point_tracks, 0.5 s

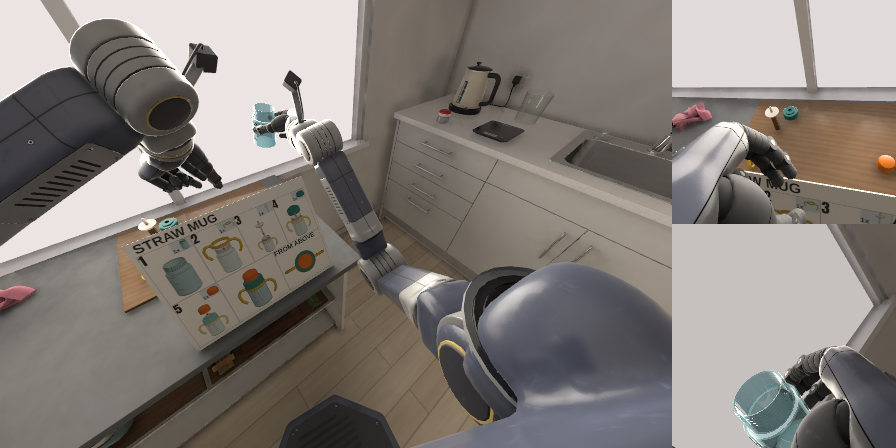R -179 -254 573, -90 -8 42, 36 -66 66, 53, tips 15 14 124, 21 82 125, 4 82 125, -12 79 121, -27 78 109. L -245 -81 425, 16 40 90, 94 22 -26, 28, tips 15 -26 124, 24 -68 125, 6 -69 125, -10 -40 66, -22 -39 59. Base. Head -27 45. Camera 618, 0 -70 -71
0: (304.5, 117.8, 0.523)
1: (256.1, 128.9, 0.549)
2: (272.5, 118.3, 0.597)
3: (0.015, 0.014, 0.124)
4: (0.021, 0.082, 0.125)
5: (0.004, 0.082, 0.125)
6: (-0.012, 0.079, 0.121)
7: (-0.027, 0.078, 0.109)
10: (148.2, 131.0, 0.317)
11: (215.9, 182.1, 0.419)
12: (196.0, 177.9, 0.432)
13: (0.015, -0.026, 0.124)
14: (0.024, -0.068, 0.125)
15: (0.006, -0.069, 0.125)
16: (-0.010, -0.040, 0.066)
17: (-0.022, -0.039, 0.059)
base: (0.000, 0.000, 0.000)
head: (-0.469, 0.788)

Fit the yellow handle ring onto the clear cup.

0: (304.5, 117.8, 0.523)
1: (257.9, 127.7, 0.554)
2: (271.0, 119.3, 0.592)
3: (0.016, 0.038, 0.120)
4: (0.021, 0.069, 0.124)
5: (0.004, 0.074, 0.124)
6: (-0.012, 0.077, 0.121)
10: (148.2, 131.0, 0.317)
11: (216.0, 182.1, 0.419)
12: (195.9, 177.9, 0.432)
13: (0.015, -0.025, 0.125)
14: (0.024, -0.068, 0.126)
17: (-0.021, -0.039, 0.059)
base: (0.003, 0.143, -0.187)
